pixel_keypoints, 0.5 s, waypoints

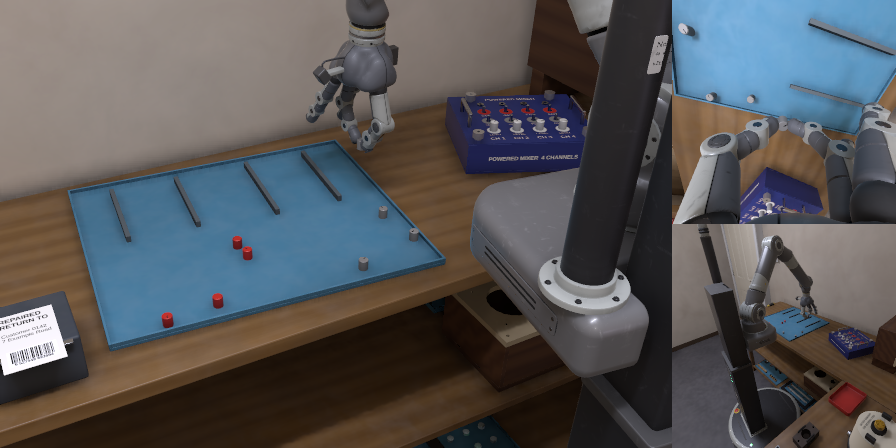R 44 -154 1355, -3 82 58, -58 -49 65, 10, tips 0 -19 174, 30 108 170, 0 15 176, -30 95 176. Base. Camera 1549, 0 -84 -55

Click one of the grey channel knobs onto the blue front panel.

R614245554611339554604334548t500509497i500500499m500486495r500500500 B500500500
